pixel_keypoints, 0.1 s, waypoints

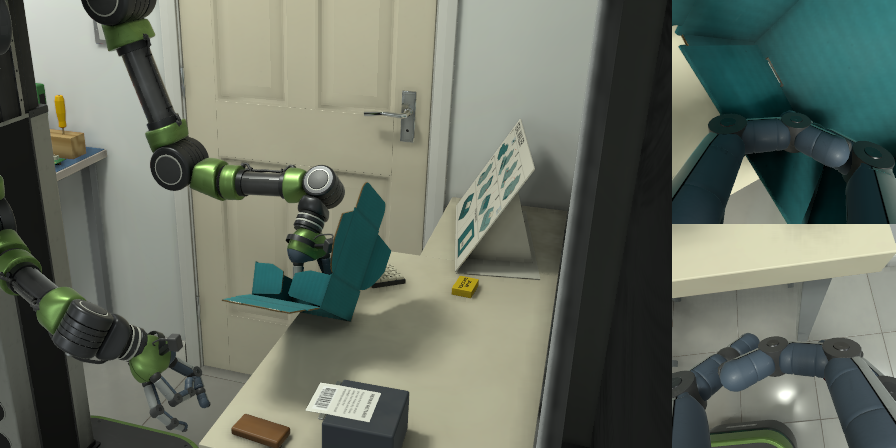R -242 317 1290, 62 78 7, -35 36 -86, 15, tips 0 -28 144, 12 -22 98, -12 31 146. L -32 157 1557, 22 97 10, -81 24 -54, 0, tips 0 5 138, 12 23 98, -12 -11 148. Base. Camera 1563, 1 -92 -39

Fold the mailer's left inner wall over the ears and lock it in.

R315696499366766501353787498t500499500i500500500m500501500 L470537502479623503487619503t500493498i500499500m500523490 B500500500
